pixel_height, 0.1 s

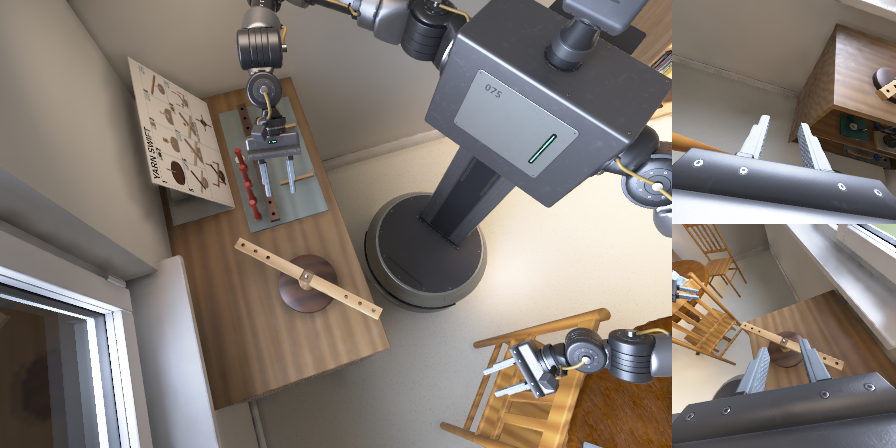R -106 791 397, 13 65 -75, -99 0 -16, 43. L 395 992 1, -69 67 -29, -39 0 92, 41. Base. Camera 1142, 2 93 37, 100 -2 0

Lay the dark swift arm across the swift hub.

R270176326503497501501 L494380151500500500500 B500500500
